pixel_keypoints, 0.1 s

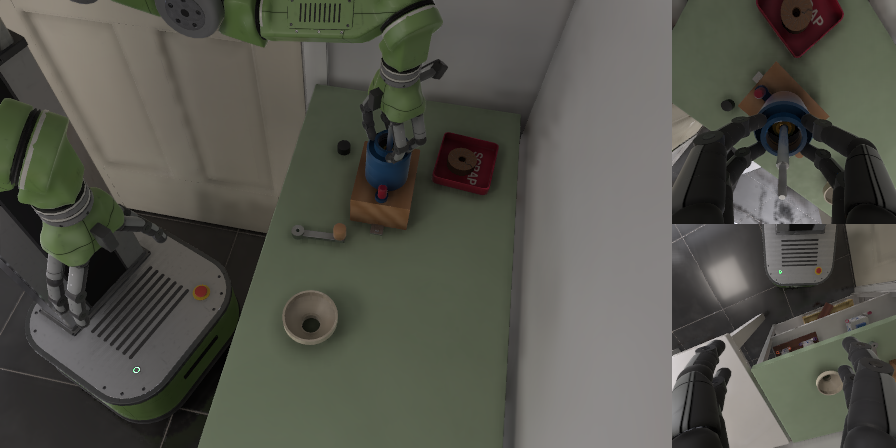R -299 61 772, 1 54 84, 53 -71 45, 126, tips 18 -74 147, 18 74 147, -18 74 147, -18 -74 147. L 94 -143 987, -1 54 84, 51 73 -46, 37, tips 20 26 146, 18 -27 146, -18 -29 147, -18 27 147. Base. Camera 918, 0 -54 -84

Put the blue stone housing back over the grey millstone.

R243493500 L560299501565395498542355504t499508500i500492500m500493500r500508500
